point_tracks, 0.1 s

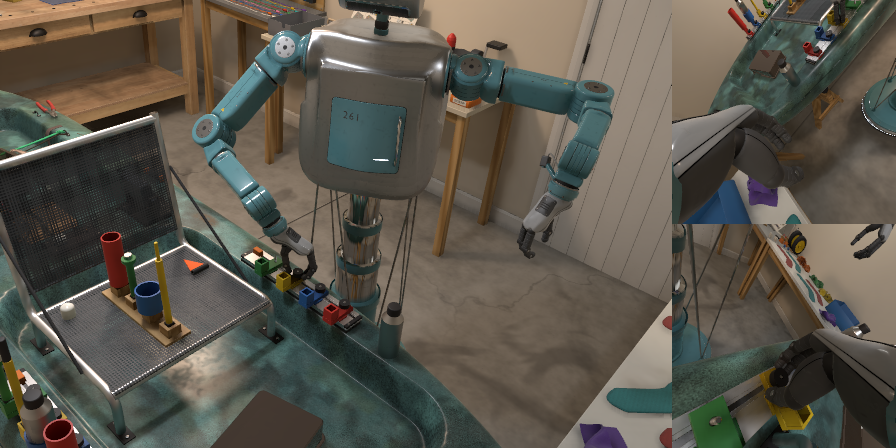R -103 125 1668, -8 83 55, 96 21 -18, 30, tips 16 24 125, 25 68 125, 6 69 126. L 465 47 1460, 19 70 69, 77 -54 33, 40, tips 15 -19 124, 24 -74 125, 6 -74 126. Base. Camera 1066, 6 -83 -55
0: (298.4, 233.0, 1.602)
1: (287.4, 268.3, 1.673)
2: (305.2, 272.5, 1.664)
3: (0.016, 0.024, 0.125)
4: (0.025, 0.068, 0.125)
5: (0.006, 0.069, 0.126)
10: (537.8, 206.1, 1.377)
11: (544.5, 236.2, 1.470)
12: (527.2, 250.3, 1.450)
13: (0.015, -0.019, 0.124)
14: (0.024, -0.074, 0.125)
15: (0.006, -0.074, 0.126)
base: (0.000, 0.000, 0.000)

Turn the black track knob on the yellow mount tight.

0: (298.4, 232.7, 1.602)
1: (287.4, 270.8, 1.663)
2: (306.2, 269.3, 1.674)
4: (0.024, 0.069, 0.125)
10: (537.9, 206.2, 1.376)
11: (544.5, 236.3, 1.470)
12: (527.3, 250.4, 1.450)
13: (0.016, -0.020, 0.124)
15: (0.006, -0.073, 0.125)
